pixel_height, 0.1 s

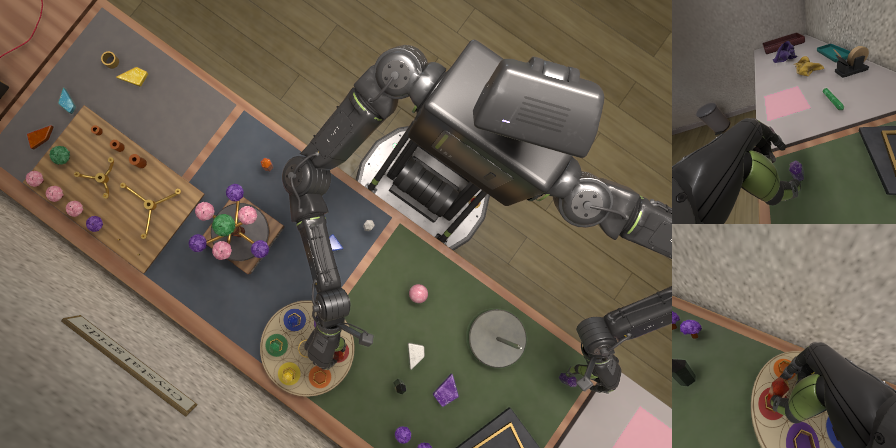R 5 1356 -212, 31 92 -23, -58 -1 -82, 11, tips 15 27 124, 15 62 126, 7 45 62, -11 43 56, -22 42 51. L 606 1332 -268, -19 92 -33, -86 0 51, 31, tips 15 -15 124, 15 -79 125, 6 -44 74, -10 -40 66, -22 -39 59. Base. Camera 1452, 0 100 9, 100 0 0

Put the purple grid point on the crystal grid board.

R336355097500500500489t501515496i502485495m500500500r500500500l501500500 L585380111499498499500t500500500m500500500r500500500l500500500 B500500500
